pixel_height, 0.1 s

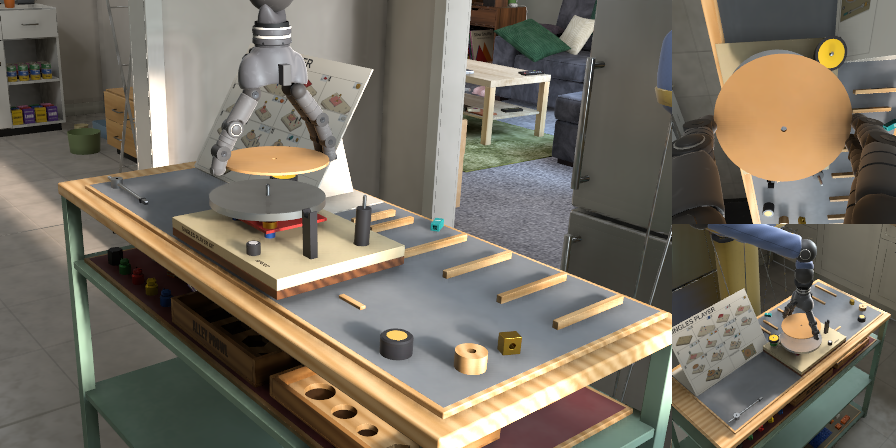R -91 334 1265, 2 100 1, 86 -2 51, 152, tips 0 -97 174, 15 95 176, -15 95 176. Base. Camera 500, 1 33 94, 100 -3 0

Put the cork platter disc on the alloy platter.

R268168144500500501500t500508504i500493503m500495502 B500500500
